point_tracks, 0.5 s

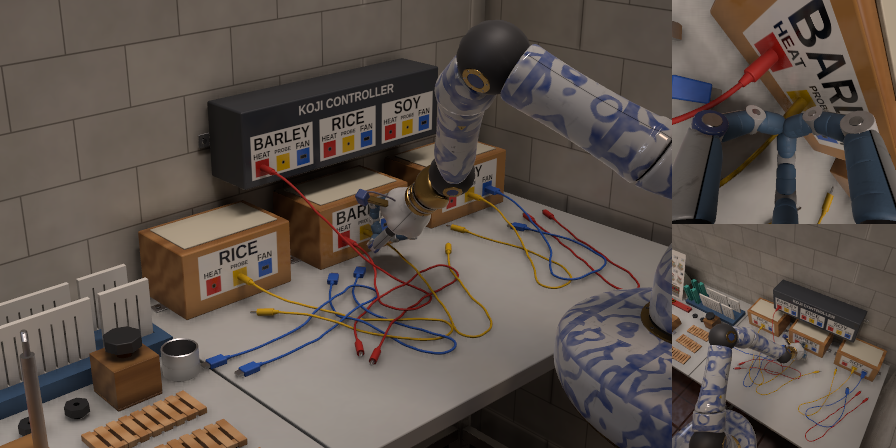R 72 23 1777, -45 41 79, 47 -65 60, 0, tips 0 -7 134, 5 4 131, -8 7 134. Base. Camera 1548, -1 -92 -38
0: (409.2, 207.6, 1.682)
1: (372.7, 239.7, 1.771)
2: (377.8, 232.3, 1.783)
3: (0.000, -0.007, 0.134)
4: (0.005, 0.004, 0.131)
5: (-0.008, 0.007, 0.134)
base: (0.000, 0.000, 0.000)

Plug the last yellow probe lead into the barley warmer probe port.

0: (411.3, 208.6, 1.678)
1: (374.7, 240.7, 1.767)
2: (379.6, 233.4, 1.779)
3: (0.000, 0.002, 0.126)
4: (-0.003, -0.002, 0.123)
5: (0.005, -0.003, 0.122)
